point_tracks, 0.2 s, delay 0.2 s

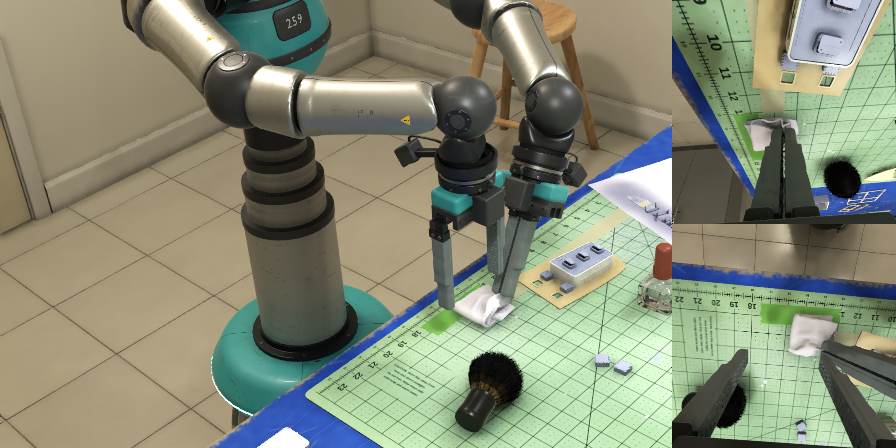R 160 67 1249, 10 84 53, 72 -43 54, 78. L 210 76 1309, -24 96 15, 73 28 -63, 2. Camera 1571, -10 -84 -53
0: (466.6, 193.1, 1.185)
1: (442.8, 299.2, 1.223)
2: (496.7, 261.0, 1.276)
10: (529.6, 191.3, 1.291)
11: (511.0, 287.1, 1.302)
12: (496.6, 281.6, 1.315)

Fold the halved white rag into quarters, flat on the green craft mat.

0: (461.5, 194.1, 1.181)
1: (437.6, 300.5, 1.218)
2: (491.9, 262.1, 1.271)
10: (528.8, 197.8, 1.297)
11: (510.2, 293.1, 1.308)
12: (496.2, 287.7, 1.321)
